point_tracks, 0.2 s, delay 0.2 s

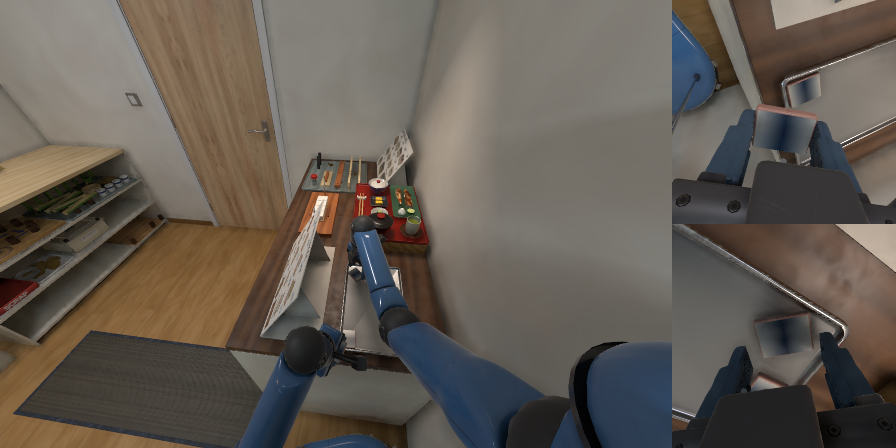R 88 177 878, 0 76 65, -58 -53 62, 65. L -1 331 592, 24 47 85, 44 -83 34, 53. Base. Head -9 41. Camera 1569, 0 -76 -65
0: (359.5, 247.2, 0.800)
1: (364.5, 275.6, 0.851)
2: (350.6, 261.3, 0.904)
10: (321.1, 347.9, 0.491)
11: (340.4, 334.2, 0.605)
12: (328.2, 362.5, 0.580)
base: (0.000, 0.000, 0.000)
head: (-0.155, 0.711)

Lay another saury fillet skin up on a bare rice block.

0: (359.5, 248.3, 0.804)
1: (364.4, 276.5, 0.856)
2: (350.6, 262.1, 0.909)
10: (321.2, 347.8, 0.491)
11: (340.4, 334.3, 0.605)
12: (328.3, 362.2, 0.580)
